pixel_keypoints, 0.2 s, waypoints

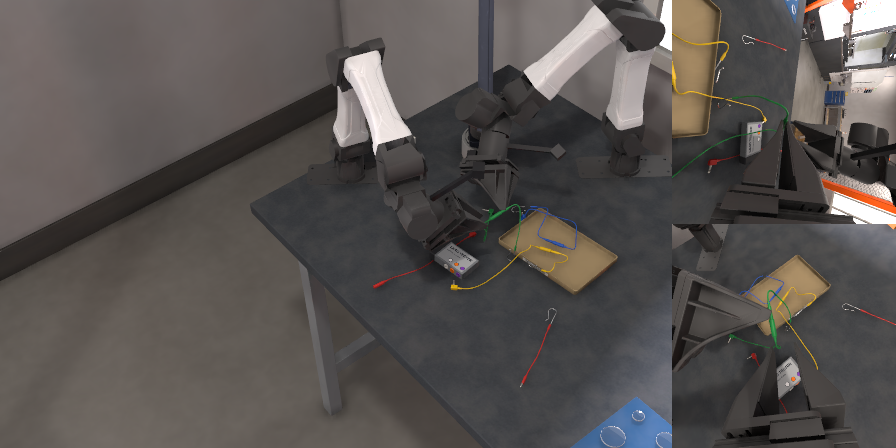R 273 -8 1692, 71 40 58, 21 67 -72, 26. L 322 -36 1707, -21 94 -27, -55 -34 -76, 4. Camera 1343, -9 -70 -70

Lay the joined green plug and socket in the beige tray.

R597451497634480497641503496 L680380494667464499669468498
